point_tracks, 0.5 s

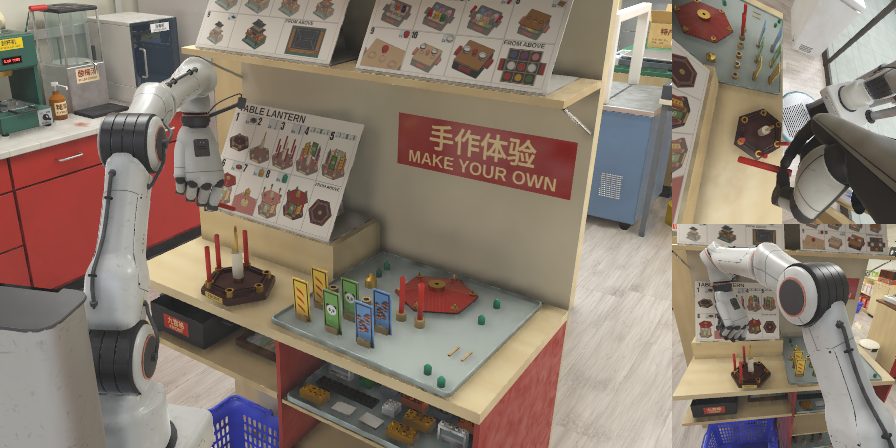R -313 -52 1702, -22 66 72, 29 75 -59, 0, tips 24 52 155, 26 78 157, 10 64 89, -14 61 79, -31 59 72. Base. Camera 831, 0 -92 -39
0: (208.2, 165.3, 1.615)
1: (202.9, 198.2, 1.708)
2: (204.5, 204.4, 1.696)
3: (0.024, 0.052, 0.155)
4: (0.026, 0.078, 0.157)
5: (0.010, 0.064, 0.089)
6: (-0.014, 0.061, 0.079)
7: (-0.031, 0.059, 0.072)
base: (0.000, 0.000, 0.000)

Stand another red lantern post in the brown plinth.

0: (223.2, 169.5, 1.601)
1: (214.6, 200.4, 1.695)
2: (213.1, 206.6, 1.682)
3: (0.026, 0.062, 0.150)
4: (0.028, 0.069, 0.152)
6: (-0.014, 0.062, 0.079)
7: (-0.031, 0.059, 0.073)
